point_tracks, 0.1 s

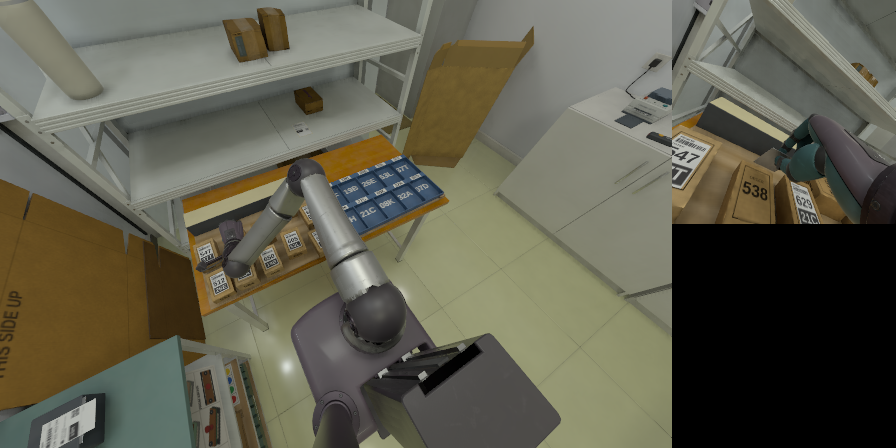R -409 30 871, -28 4 96, -30 -95 -5, 0, tips 16 41 124, 17 53 124, 7 44 67, -10 42 58, -22 41 53. Base. Camera 1619, 0 -56 -83
0: (223.7, 230.6, 0.756)
1: (230.5, 233.1, 0.871)
2: (228.9, 228.3, 0.870)
3: (0.016, 0.041, 0.124)
4: (0.017, 0.053, 0.124)
5: (0.007, 0.044, 0.067)
6: (-0.010, 0.042, 0.058)
7: (-0.022, 0.041, 0.053)
base: (0.000, 0.000, 0.000)

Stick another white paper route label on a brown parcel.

0: (228.4, 236.3, 0.773)
1: (233.4, 238.2, 0.888)
2: (231.7, 233.5, 0.887)
3: (0.016, 0.043, 0.123)
4: (0.016, 0.051, 0.123)
